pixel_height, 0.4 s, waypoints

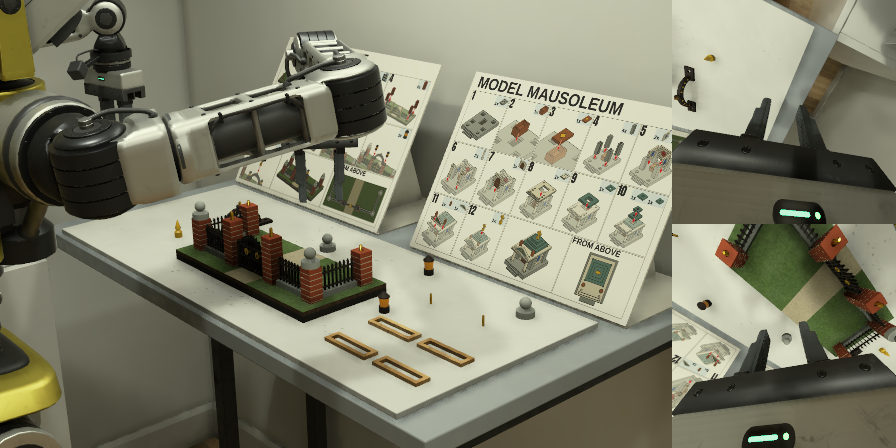R -38 488 1524, 0 100 0, -100 0 -6, 42. L -390 466 1803, 0 100 -1, -73 0 68, 36. Base. Camera 618, -1 33 94, 100 3 0

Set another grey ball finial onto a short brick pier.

R323194110500439500500 L118137151500500500500 B500500500
